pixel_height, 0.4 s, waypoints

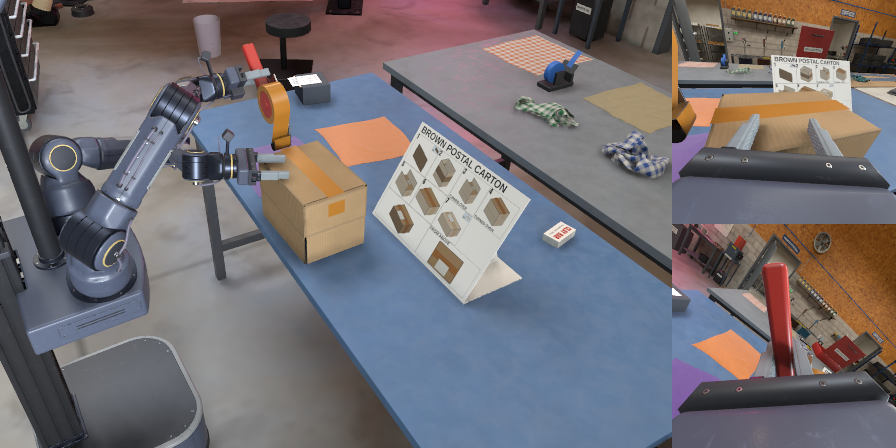R -199 740 1648, 86 0 51, 36 -72 -60, 22. L -134 878 1384, 97 12 19, 19 0 -98, 70. Base. Camera 1083, 0 61 79, 100 -1 0

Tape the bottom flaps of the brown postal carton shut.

R271052419512498505478 L282164214500501502500
